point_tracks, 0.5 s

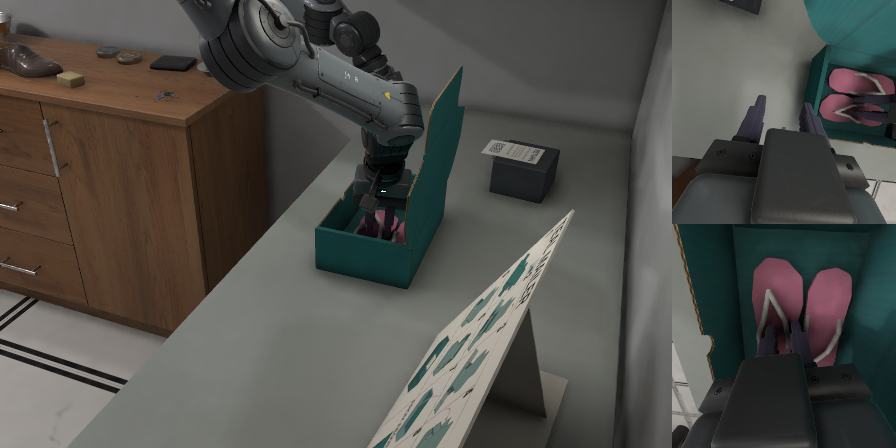R 78 3 1213, -1 71 70, 99 10 -8, 22. L 124 -179 1319, 41 85 33, -36 49 -79, 50. Base. Camera 670, 0 -85 -52
0: (382.2, 174.6, 1.129)
1: (366.6, 223.6, 1.215)
2: (389.5, 226.0, 1.211)
10: (374.0, 76.4, 1.279)
11: (392.3, 139.2, 1.291)
12: (402.5, 125.8, 1.347)
base: (0.000, 0.000, 0.000)

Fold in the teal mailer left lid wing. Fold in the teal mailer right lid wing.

0: (383.5, 137.1, 1.093)
1: (367.3, 190.4, 1.179)
2: (391.0, 192.8, 1.176)
10: (373.9, 76.4, 1.279)
11: (392.2, 139.2, 1.291)
12: (402.4, 125.9, 1.347)
